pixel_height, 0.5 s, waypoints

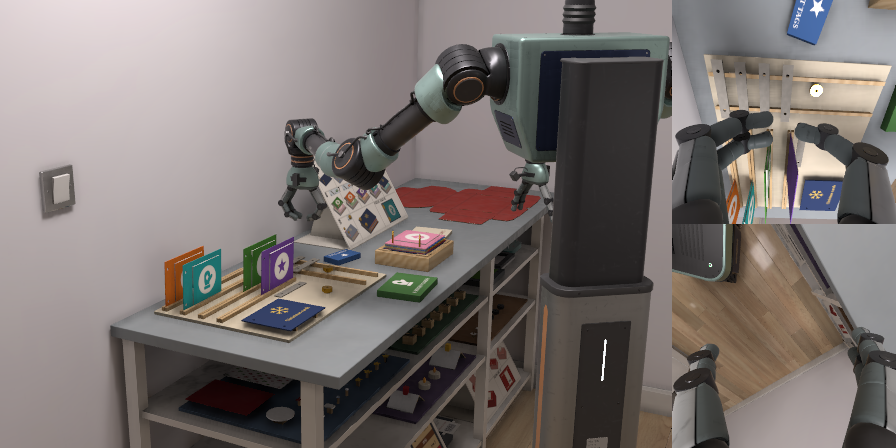R 565 624 2399, 4 100 1, -45 1 89, 126, tips 0 -82 142, 12 80 144, -12 80 143. L -88 595 2216, 0 100 0, 88 0 -47, 21, tips 0 19 129, 12 -18 131, -12 -19 130. Base. Camera 741, 0 26 96, 100 0 0

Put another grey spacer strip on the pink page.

R534212117t500500500i500500500m500500500 L304265020502501499499t500499500i500501500m500501500 B500500500
